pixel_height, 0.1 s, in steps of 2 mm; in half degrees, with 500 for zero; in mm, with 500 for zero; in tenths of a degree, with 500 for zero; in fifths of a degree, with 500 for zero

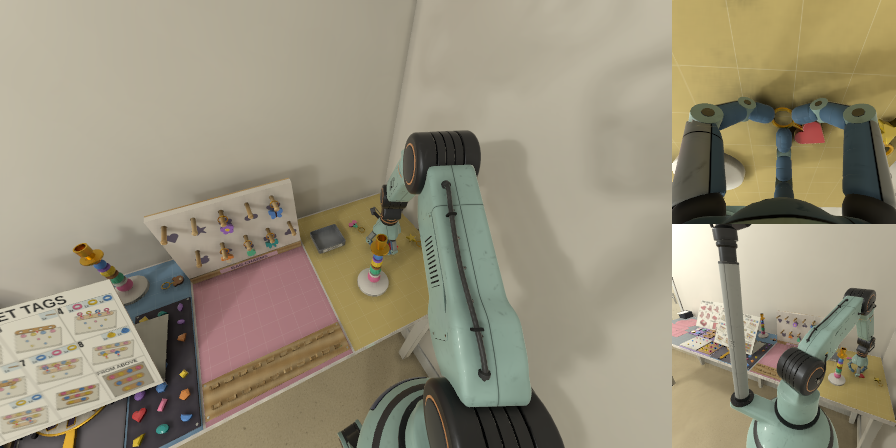R 177 759 587, 0 100 0, 100 0 -4, 22, tips 0 -20 132, 16 9 132, -16 9 132. Base. Head -25 47. Camera 1562, 0 73 68, 100 0 0

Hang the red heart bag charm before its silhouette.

R382246401500500500485t500502498i495498498m504498498 B500500500
